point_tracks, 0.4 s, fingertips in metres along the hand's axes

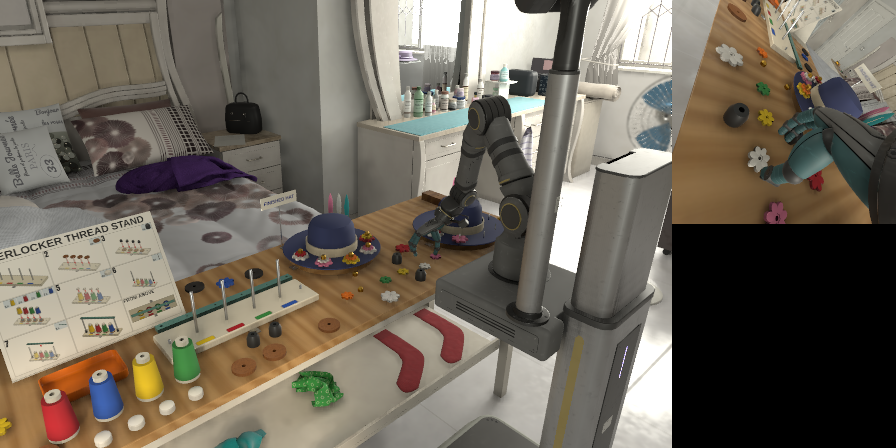R 281 88 1594, 2 91 40, -100 2 2, 49, tips 13 9 104, 20 71 105, 5 70 105. Base. Camera 784, -2 -91 -40
0: (426.4, 215.9, 1.545)
1: (435.5, 250.8, 1.593)
2: (413.4, 251.1, 1.594)
3 thumb: (0.013, 0.009, 0.104)
4 index: (0.020, 0.071, 0.105)
5 middle: (0.005, 0.070, 0.105)
base: (0.000, 0.000, 0.000)

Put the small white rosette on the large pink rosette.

0: (425.4, 226.7, 1.561)
1: (434.7, 261.1, 1.608)
2: (412.7, 261.5, 1.609)
3 thumb: (0.013, 0.008, 0.104)
4 index: (0.020, 0.071, 0.106)
